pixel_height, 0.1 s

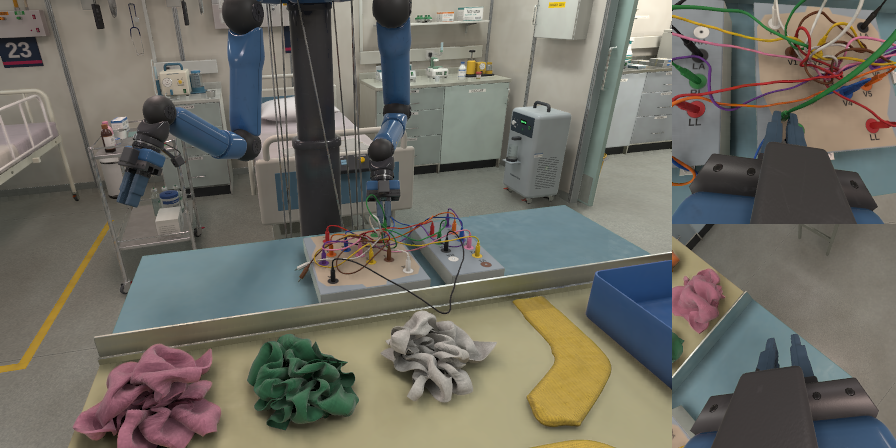R -496 376 971, -30 80 -52, -86 0 50, 21. L 119 547 1162, -1 77 -64, -100 0 2, 10. Base. Camera 630, -1 42 91, 100 3 0

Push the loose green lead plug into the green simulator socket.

R128199254 L376221085500500500490 B500500500
